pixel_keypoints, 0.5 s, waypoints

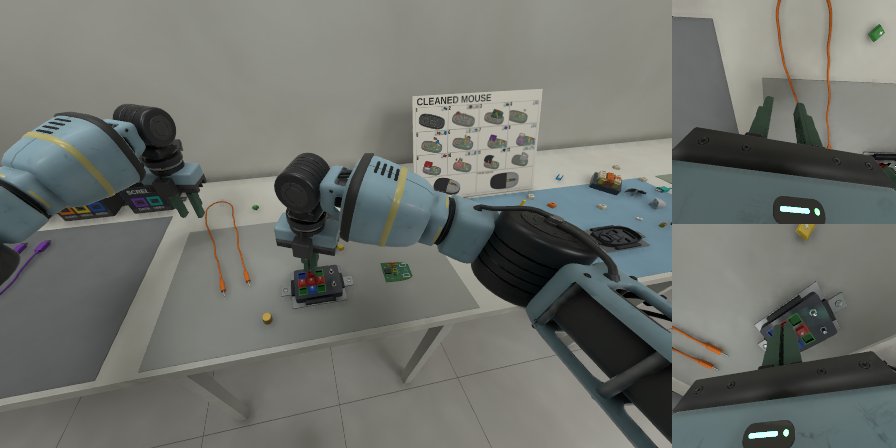R -54 88 508, -2 73 68, 98 16 -13, 2. L -353 -30 585, -1 73 68, 100 1 0, 30. Base. Head 0 43. Camera 458, 0 -73 -68

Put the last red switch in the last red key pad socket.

R471502510471561507478564509 B500500500 E500500
